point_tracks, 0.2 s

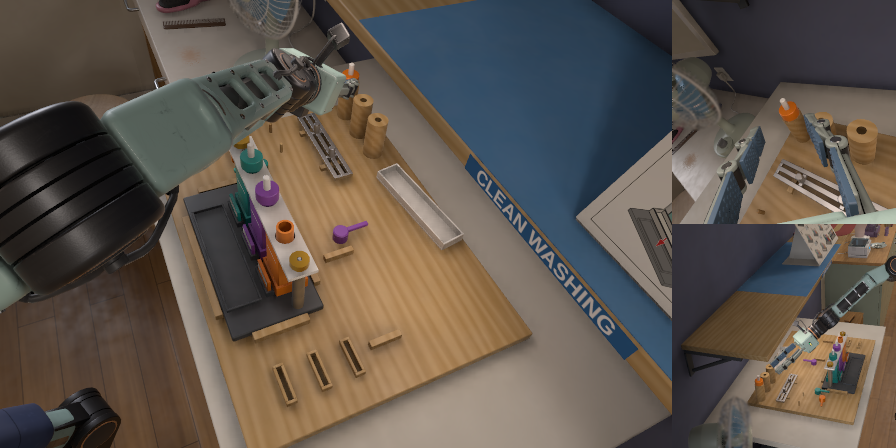R -5 -257 861, 25 -31 92, 87 48 -8, 56. Base. Camera 671, 8 -62 -78
0: (311.9, 79.3, 0.751)
1: (313.2, 66.2, 0.864)
2: (351.3, 86.2, 0.858)
base: (0.000, 0.000, 0.000)

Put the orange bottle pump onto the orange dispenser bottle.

0: (315.6, 82.6, 0.760)
1: (316.3, 68.2, 0.872)
2: (355.6, 84.3, 0.864)
